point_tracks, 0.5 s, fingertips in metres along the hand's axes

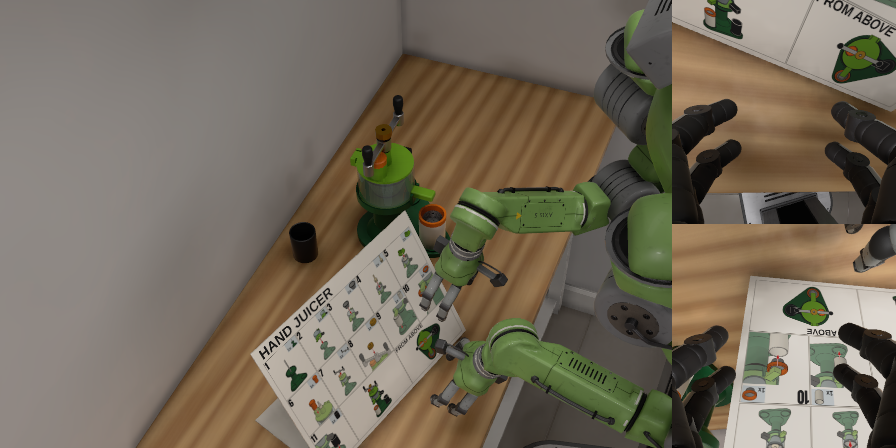R 211 129 1757, -11 58 81, -56 63 -53, 84, tips 19 -50 147, 18 50 146, -18 50 147, -18 -50 147. L 216 291 1728, -29 37 88, 38 -80 46, 72, tips 19 44 146, 18 -44 147, -18 -44 147, -18 43 147. Base. Camera 1572, -8 -67 -74
0: (460.6, 256.1, 1.660)
1: (460.5, 273.0, 1.785)
2: (432.9, 310.1, 1.730)
3 thumb: (0.019, -0.050, 0.147)
4 index: (0.018, 0.050, 0.146)
5 middle: (-0.018, 0.050, 0.147)
6 ring: (-0.018, -0.050, 0.147)
10: (479.2, 365.3, 1.622)
11: (459.2, 358.7, 1.749)
12: (443.4, 402.3, 1.707)
13 thumb: (0.019, 0.044, 0.146)
14 index: (0.018, -0.044, 0.147)
15 middle: (-0.018, -0.044, 0.147)
16 ring: (-0.018, 0.043, 0.147)
base: (0.000, 0.000, 0.000)

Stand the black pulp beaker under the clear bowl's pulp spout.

0: (462.4, 253.3, 1.664)
1: (462.0, 270.6, 1.788)
2: (434.4, 307.4, 1.733)
4 index: (0.018, 0.049, 0.146)
10: (481.0, 362.1, 1.624)
11: (460.7, 355.9, 1.751)
12: (444.8, 399.4, 1.709)
13 thumb: (0.019, 0.043, 0.146)
15 middle: (-0.018, -0.043, 0.147)
